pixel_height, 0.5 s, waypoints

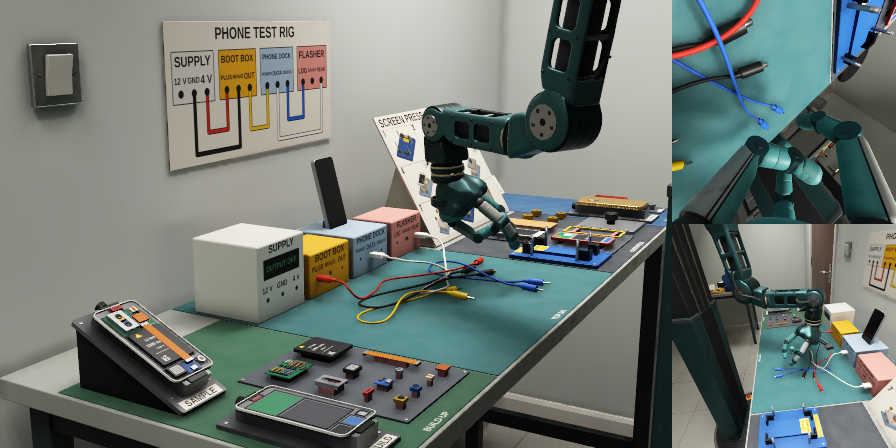R 297 383 1540, 69 72 -8, 71 -70 -8, 37, tips 0 29 106, 22 13 153, -22 13 152. Base. Camera 454, 0 22 98, 100 1 0

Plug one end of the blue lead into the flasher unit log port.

R526256059499572497501i500501500m500500500 B500500500
